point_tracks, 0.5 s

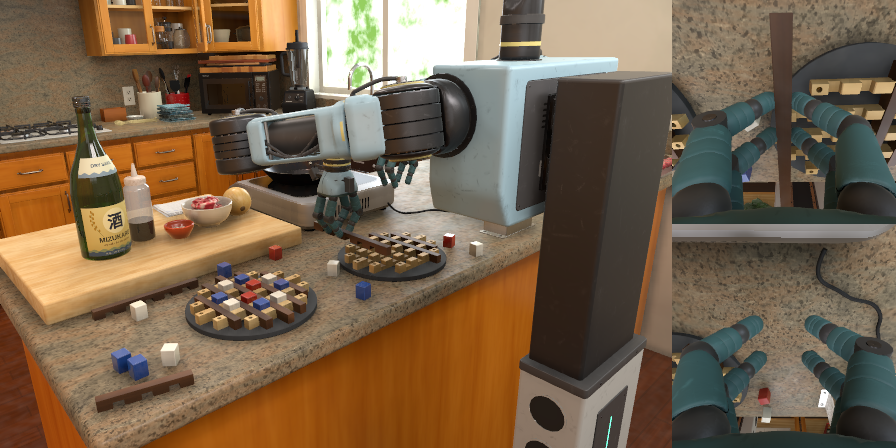R 162 -118 1429, 3 95 32, 74 -23 63, 34, tips 19 -25 131, 19 25 131, -19 25 131, -19 -25 131. L 5 11 1176, 3 95 31, 77 -22 60, 8, tips 19 11 130, 19 -13 130, -19 -12 130, -19 12 130. Base. Camera 469, -2 -95 -32
0: (395.9, 134.3, 1.391)
1: (388.6, 180.9, 1.412)
2: (402.2, 177.3, 1.446)
3: (0.019, -0.025, 0.131)
4: (0.019, 0.025, 0.131)
5: (-0.019, 0.025, 0.131)
6: (-0.019, -0.025, 0.131)
10: (336.1, 174.6, 1.139)
11: (342.3, 226.3, 1.185)
12: (332.5, 229.2, 1.168)
13: (0.019, 0.011, 0.130)
14: (0.019, -0.013, 0.130)
15: (-0.019, -0.012, 0.130)
16: (-0.019, 0.012, 0.130)
base: (0.000, 0.000, 0.000)

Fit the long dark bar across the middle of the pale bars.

0: (396.0, 134.3, 1.392)
1: (388.7, 180.9, 1.413)
2: (402.3, 177.3, 1.447)
5: (-0.019, 0.024, 0.130)
10: (378.4, 180.9, 1.188)
11: (381.7, 230.5, 1.232)
12: (375.7, 232.6, 1.220)
13: (0.019, -0.002, 0.124)
14: (0.019, 0.008, 0.120)
15: (-0.019, 0.009, 0.120)
16: (-0.019, -0.009, 0.120)
base: (0.000, 0.000, 0.001)
